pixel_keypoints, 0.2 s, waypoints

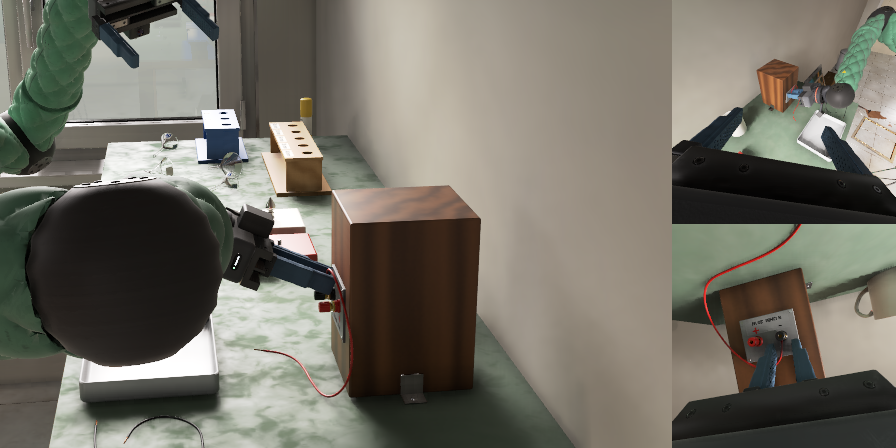R -16 61 1192, 90 35 25, -14 -31 94, 22. L -212 -234 1368, 61 64 -47, -78 38 -50, 110. Base. Camera 537, 0 -95 -31

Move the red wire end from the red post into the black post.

R385523499486590498481568502 L289156500293251500378208500 B500500500
